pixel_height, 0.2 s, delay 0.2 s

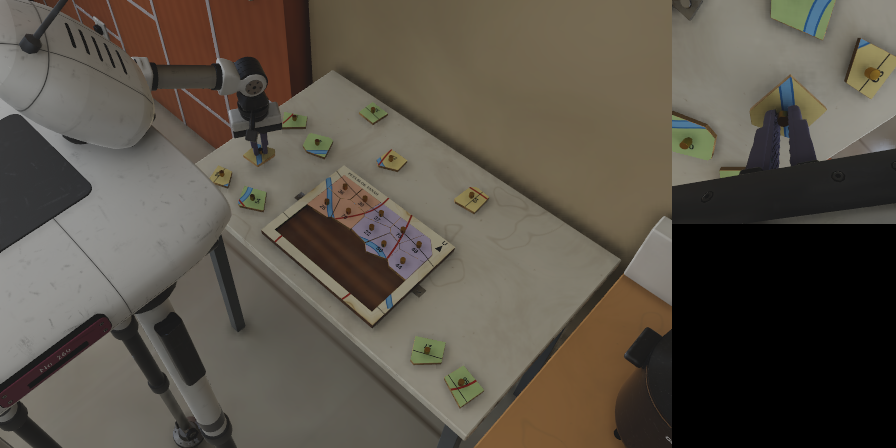R -194 1157 1065, 0 100 1, -97 0 -24, 10. Base. Camera 1223, -1 81 59, 100 1 0

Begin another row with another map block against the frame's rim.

R286173066500416500490 B500500500
